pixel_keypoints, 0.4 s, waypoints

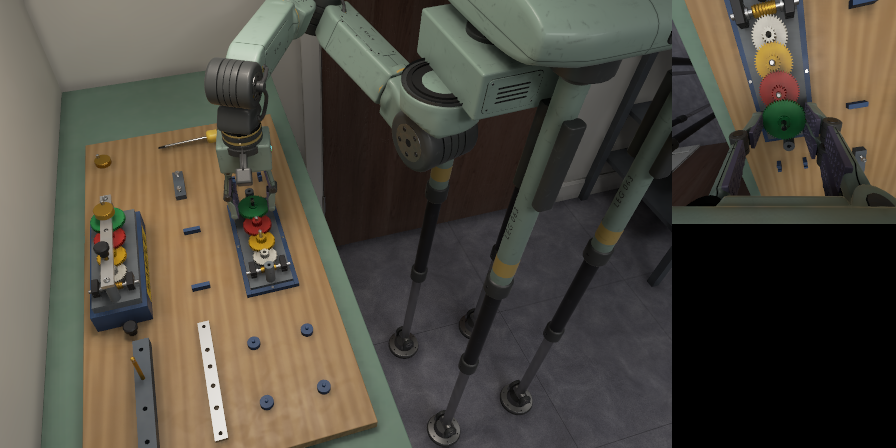R -148 -39 991, 0 67 74, -99 7 -7, 51. Base. Camera 791, 1 -67 -74

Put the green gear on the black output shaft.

R408390502440465502392470501 B500500500
